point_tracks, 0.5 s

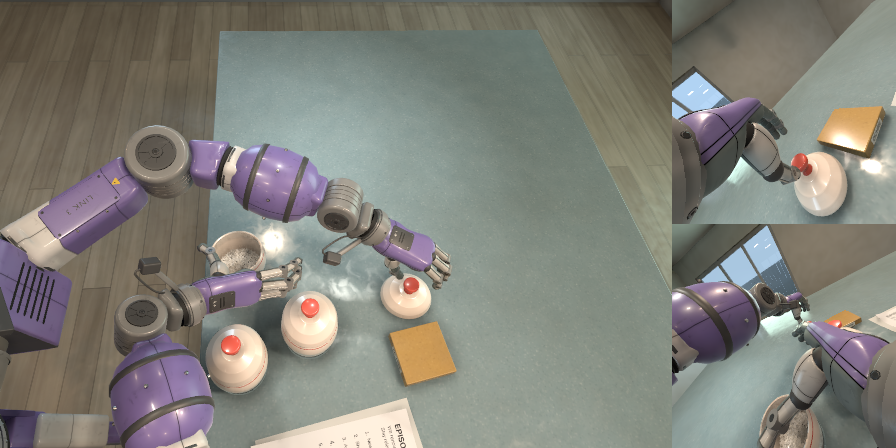R -146 48 783, 11 -51 85, 99 17 -3, 96, tips 15 -36 106, 21 130 107, 4 130 108, -13 131 105. L 153 101 843, 29 53 79, -90 -14 42, 56, tips 15 -11 124, 21 -82 125, 4 -83 125, -12 -83 122. Camera 862, 6 -52 -85
0: (229.7, 295.6, 0.681)
1: (218.6, 245.2, 0.785)
2: (284.0, 256.5, 0.781)
3: (0.015, -0.036, 0.106)
4: (0.021, 0.130, 0.107)
5: (0.004, 0.130, 0.108)
6: (-0.013, 0.131, 0.105)
10: (406.0, 245.1, 0.748)
11: (397.2, 272.9, 0.859)
12: (437.0, 280.8, 0.827)
13: (0.015, -0.011, 0.124)
14: (0.021, -0.082, 0.125)
15: (0.004, -0.083, 0.125)
16: (-0.012, -0.083, 0.122)

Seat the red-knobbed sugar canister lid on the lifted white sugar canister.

0: (229.6, 295.5, 0.681)
1: (218.6, 245.2, 0.785)
2: (284.0, 256.6, 0.781)
10: (405.8, 246.7, 0.752)
11: (399.6, 275.0, 0.861)
12: (434.2, 281.8, 0.832)
13: (0.015, -0.016, 0.124)
14: (0.021, -0.077, 0.125)
15: (0.004, -0.078, 0.125)
16: (-0.012, -0.078, 0.122)
